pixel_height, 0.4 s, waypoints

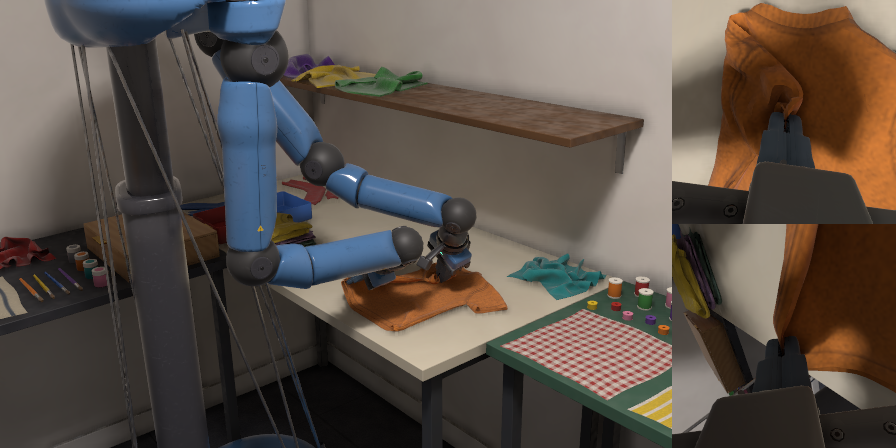R 4 708 1586, -47 58 66, 34 81 -47, 3. L 214 738 1644, -7 84 54, 50 50 -71, 3. Base. Camera 766, -2 34 94, 100 5 0

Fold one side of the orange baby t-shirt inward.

R358281052510500507497 L442273028500500500497 B500500500
